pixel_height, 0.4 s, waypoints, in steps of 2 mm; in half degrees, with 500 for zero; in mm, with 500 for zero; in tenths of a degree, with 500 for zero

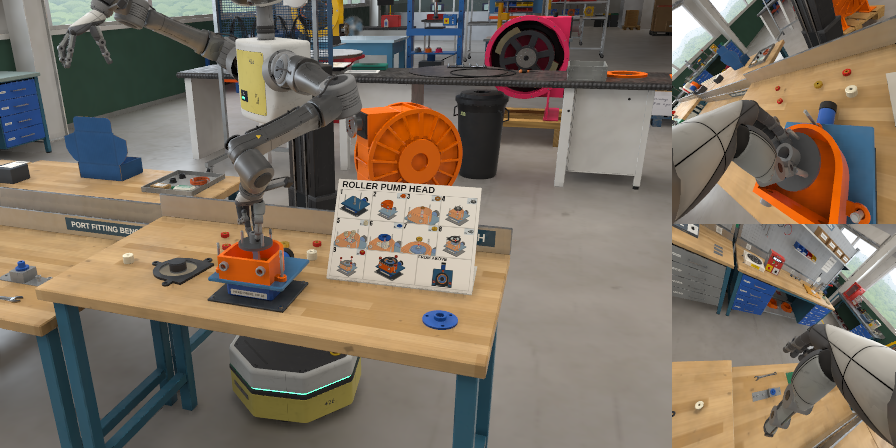R -739 172 1858, 0 100 0, -84 0 -54, 104, tips 9 -10 133, 25 112 135, 7 113 135, -11 113 131. L -234 608 1540, 1 100 -2, 40 -3 -92, 23, tips 15 -30 134, 25 -69 135, 6 -70 135, -11 -46 60. Base. Camera 1638, -1 35 93, 100 2 0

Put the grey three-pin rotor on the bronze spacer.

R088060733 L255238507500500500485t502467487i498518494m500517493r500501500 B500500500
